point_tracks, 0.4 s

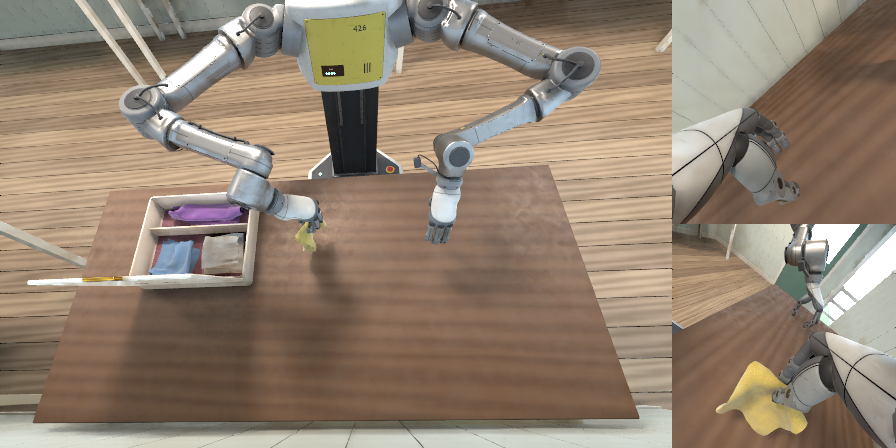R -77 -7 939, 9 44 89, 100 -5 -7, 1, tips 16 38 135, 22 54 135, 6 55 136, -12 51 131. L 278 8 965, 9 44 90, 16 -89 42, 52, tips 13 -16 134, 25 -85 135, 7 -85 136, -12 -86 131. Base. Camera 999, -9 -44 -89
0: (300.1, 199.2, 0.832)
1: (304.2, 220.8, 0.940)
2: (311.4, 220.4, 0.939)
3: (0.016, 0.038, 0.135)
4: (0.022, 0.054, 0.135)
5: (0.006, 0.055, 0.136)
6: (-0.012, 0.051, 0.131)
10: (438.9, 205.6, 0.857)
11: (431.4, 214.6, 0.980)
12: (430.4, 237.0, 0.950)
13: (0.013, -0.016, 0.134)
14: (0.025, -0.085, 0.135)
15: (0.007, -0.085, 0.136)
16: (-0.012, -0.086, 0.131)
base: (0.000, 0.000, 0.000)

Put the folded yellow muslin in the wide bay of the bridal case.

0: (279.1, 202.1, 0.810)
1: (285.8, 223.7, 0.918)
2: (293.0, 223.4, 0.917)
3: (0.019, 0.063, 0.126)
4: (0.021, 0.040, 0.129)
5: (0.006, 0.047, 0.132)
10: (438.8, 205.6, 0.857)
11: (431.4, 214.6, 0.980)
12: (430.4, 237.0, 0.950)
13: (0.013, -0.017, 0.134)
14: (0.025, -0.084, 0.135)
16: (-0.012, -0.085, 0.131)
